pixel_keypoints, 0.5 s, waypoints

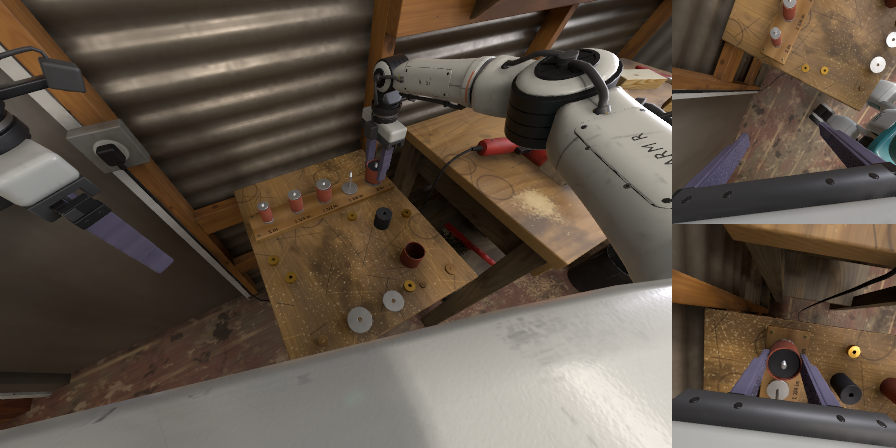R 118 -163 679, 1 58 81, 45 73 -52, 55. L -307 26 331, 0 58 82, 88 39 -27, 128. Base. Head -12 55. Camera 1275, 0 -57 -82

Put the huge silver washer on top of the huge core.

R545357477531400485546426476 L207437499326557499262497498 B500500500 E499500
